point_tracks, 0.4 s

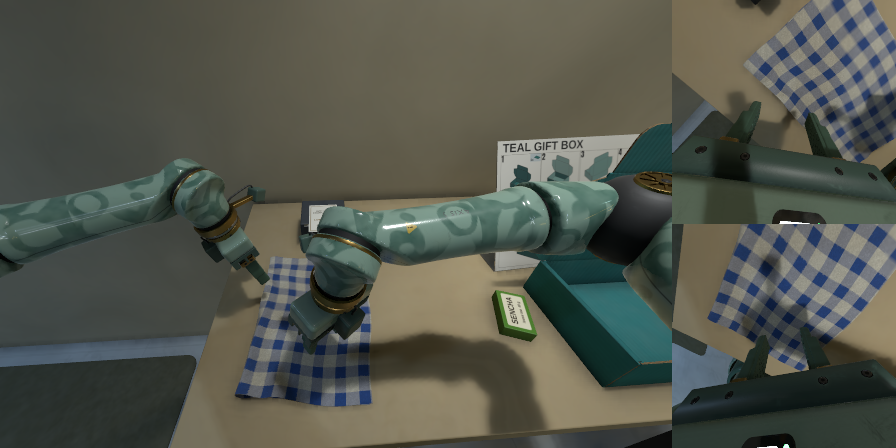R -21 177 413, -16 74 66, 72 -36 59, 44. L -166 88 529, 23 67 71, 60 48 -65, 62. Base. Head 0 38. Camera 472, 0 -79 -61
0: (334.0, 291.3, 0.334)
1: (306.3, 346.3, 0.394)
2: (336.2, 321.7, 0.432)
10: (222.8, 228.0, 0.444)
11: (262.8, 278.3, 0.503)
12: (247.0, 254.9, 0.556)
base: (0.000, 0.000, 0.000)
head: (-0.001, 0.660)

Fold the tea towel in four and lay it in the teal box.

0: (363.3, 268.5, 0.381)
1: (334.4, 333.4, 0.422)
2: (348.0, 291.5, 0.491)
10: (228.3, 248.9, 0.426)
11: (257.2, 314.6, 0.458)
12: (264.7, 272.1, 0.538)
